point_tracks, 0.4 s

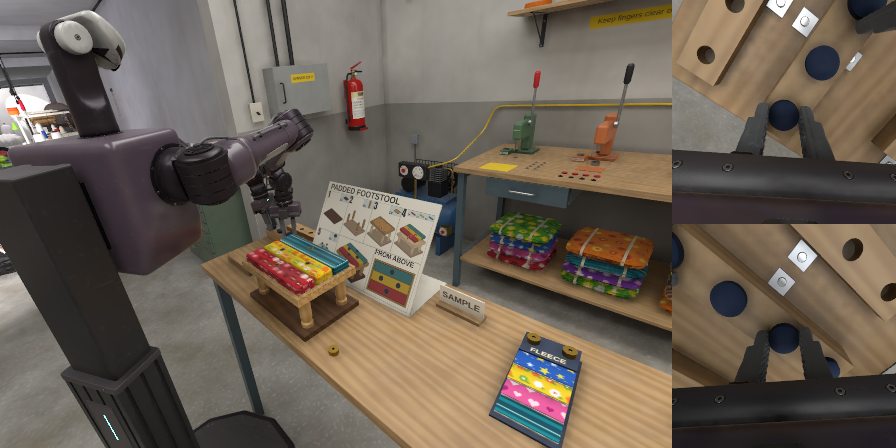R -179 34 1262, 10 91 41, 99 -7 -8, 28. L -261 3 1345, 28 90 34, -30 42 -86, 29. Base. Camera 589, -10 -91 -41
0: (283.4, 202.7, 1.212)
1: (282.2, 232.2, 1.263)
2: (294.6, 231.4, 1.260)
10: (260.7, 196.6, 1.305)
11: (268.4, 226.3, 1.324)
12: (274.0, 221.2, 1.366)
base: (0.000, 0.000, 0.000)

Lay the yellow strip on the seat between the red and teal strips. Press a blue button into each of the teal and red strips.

0: (283.0, 200.3, 1.209)
1: (283.5, 229.9, 1.259)
2: (292.6, 229.2, 1.256)
10: (260.2, 194.3, 1.301)
11: (268.8, 223.3, 1.326)
12: (272.8, 219.7, 1.356)
